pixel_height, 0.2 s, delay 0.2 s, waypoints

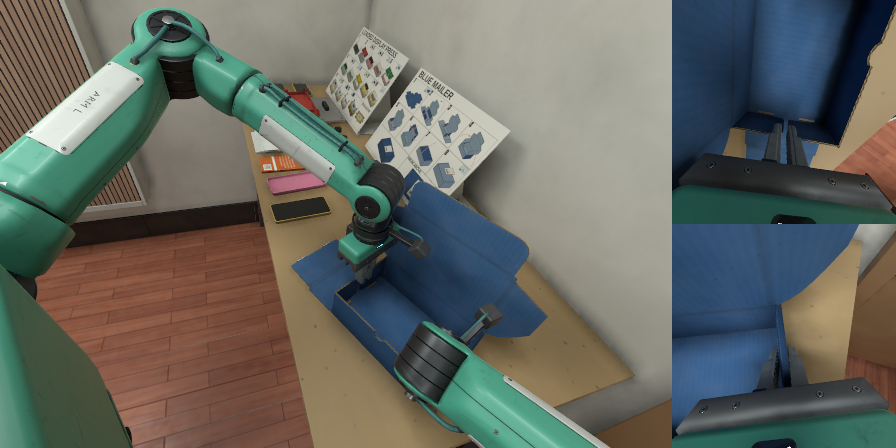R 255 538 245, 52 78 35, 68 -13 -72, 15. L 98 506 404, 4 100 3, -75 5 -66, 8. Base. Camera 573, 6 68 73, 100 -8 0

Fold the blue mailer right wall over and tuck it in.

R455362032496501497493 L361279048498500502505 B500500500
